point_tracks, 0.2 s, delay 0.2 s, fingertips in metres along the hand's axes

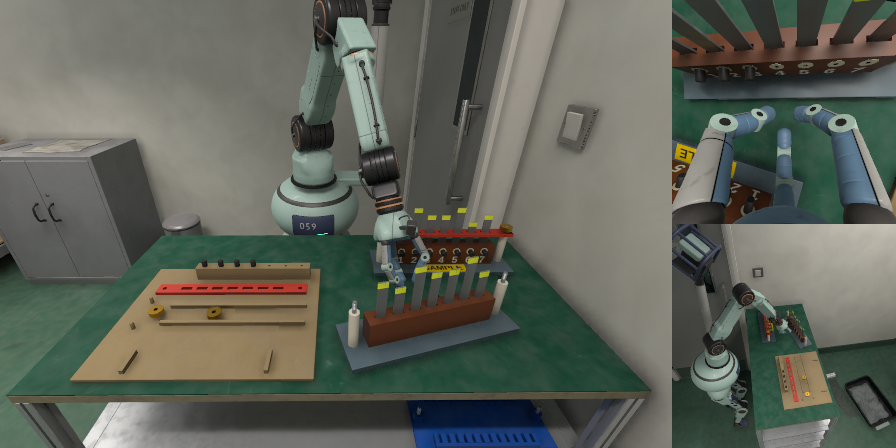R 152 120 676, 22 97 3, -92 20 34, 24, tips 0 -20 147, 17 10 146, -17 10 147. Base. Camera 493, 0 -88 -47
0: (392.6, 224.2, 0.673)
1: (414.6, 276.1, 0.669)
2: (394.5, 278.9, 0.684)
3 thumb: (0.000, -0.020, 0.147)
4 index: (0.017, 0.010, 0.146)
5 middle: (-0.017, 0.010, 0.147)
base: (0.000, 0.000, 0.000)

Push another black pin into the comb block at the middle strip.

0: (383.8, 223.1, 0.670)
1: (405.7, 274.4, 0.674)
2: (385.7, 276.9, 0.689)
4 index: (0.018, 0.011, 0.146)
5 middle: (-0.018, 0.010, 0.147)
